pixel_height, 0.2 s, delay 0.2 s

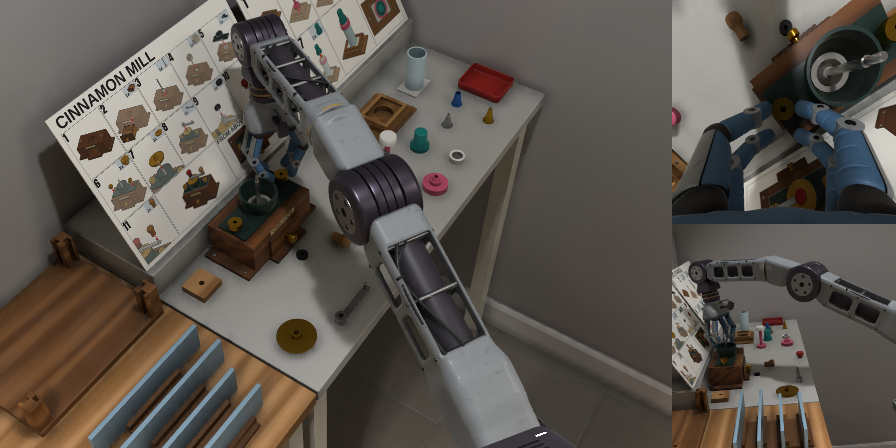R -100 1100 1099, 8 98 -20, -93 0 -38, 23, tips 18 -19 147, 18 20 146, -18 19 146, -18 -19 146. Camera 1194, 0 75 66, 100 -1 0

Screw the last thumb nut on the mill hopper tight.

R279166095500531500481t500514494i500480492m500481492r500520492
